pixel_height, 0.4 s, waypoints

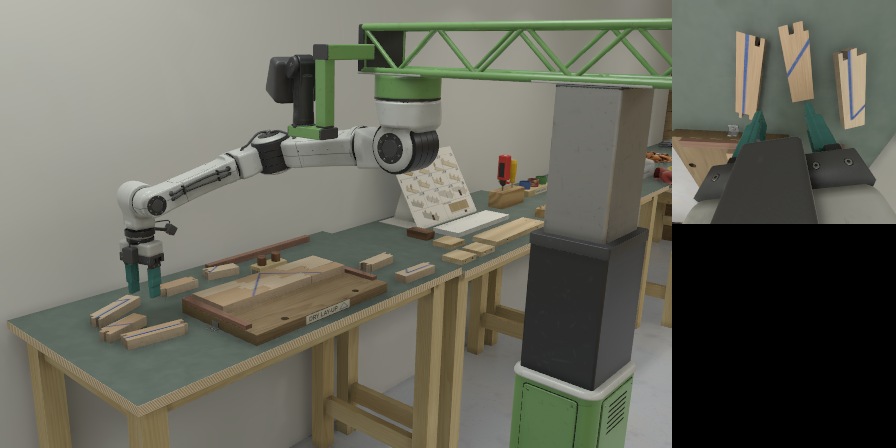R -455 577 1518, 1 100 -1, -88 1 47, 56. Base. Camera 677, 0 26 97, 100 -1 0

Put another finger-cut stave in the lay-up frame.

R121297085501497501500 B500500500
